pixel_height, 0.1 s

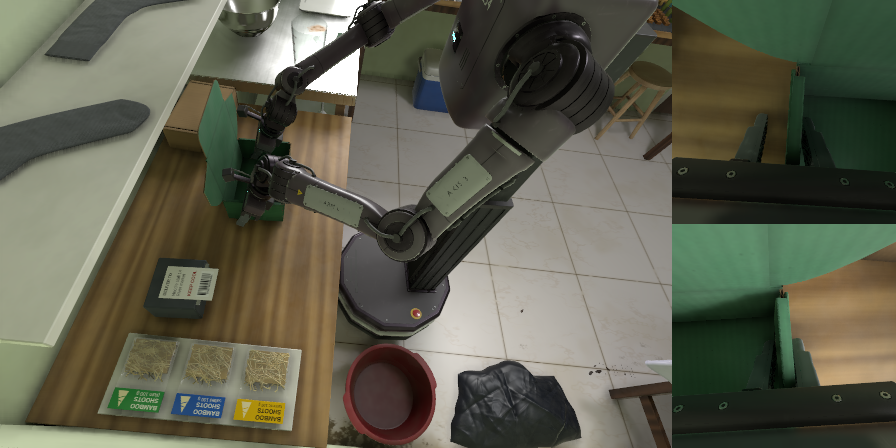R -173 796 745, -43 90 12, 1 -12 99, 17. L -179 800 510, -45 89 -5, 2 7 100, 34. Base. Camera 824, 8 85 53, 100 -10 0

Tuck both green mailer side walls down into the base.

R255154010502500499498 L243218008498500503500 B500500500
